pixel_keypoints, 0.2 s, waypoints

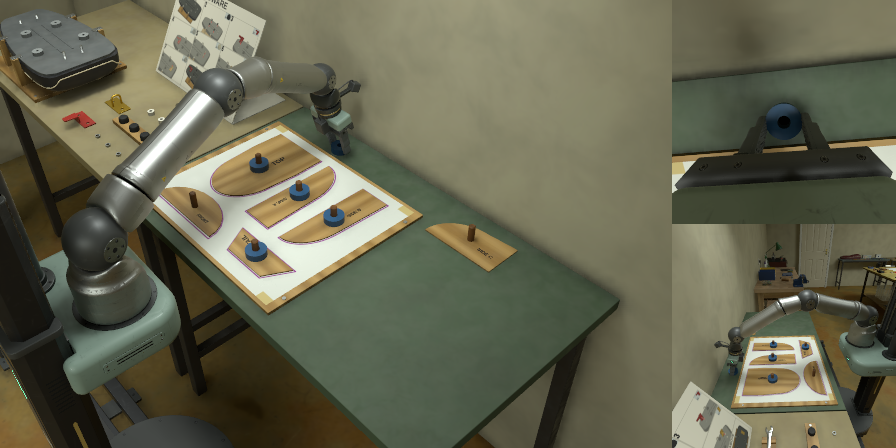R 9 -212 1922, 21 63 75, 65 49 -59, 46. Base. Camera 1119, -3 -76 -65

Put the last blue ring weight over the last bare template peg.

R493330500496374499510387502 B500500500
